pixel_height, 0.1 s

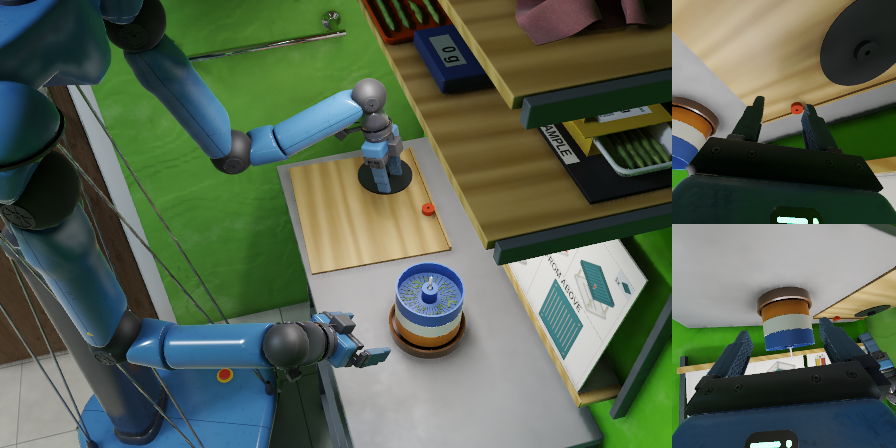R 8 1123 735, 58 66 49, -65 0 76, 94. L 79 1130 1170, 20 97 -11, 46 1 89, 54. Base. Camera 1258, -3 74 67, 100 4 0

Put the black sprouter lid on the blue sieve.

R363336135 L387166116506500509500 B500500500
